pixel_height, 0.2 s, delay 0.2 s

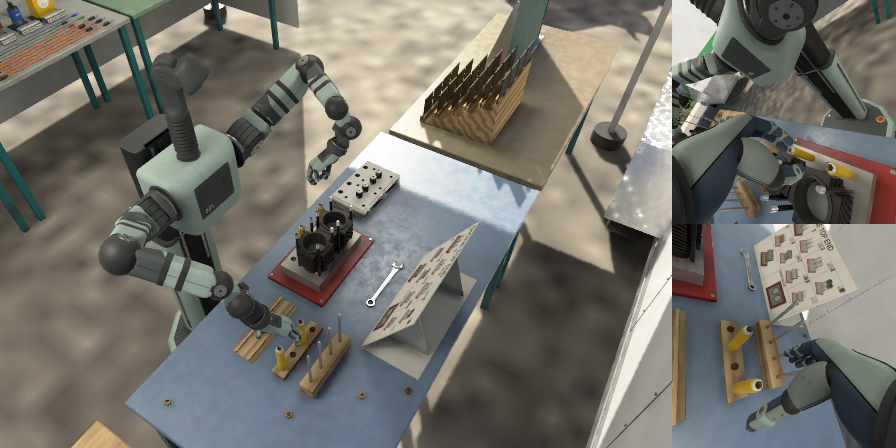R -172 1240 735, -14 99 2, 99 14 7, 81, tips 13 -11 103, 17 89 104, 3 89 105, -10 90 102. L -68 1146 1246, -2 100 1, 89 1 45, 28, tips 13 -19 104, 19 -60 106, 5 -60 105, -8 -34 55. Base. Camera 1428, -1 74 68, 100 1 0

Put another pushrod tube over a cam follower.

R277342156498482484500t500501501i500500499m500499501r500499500 L319178283t500500500i500500500m500500500r500500500 B500500500
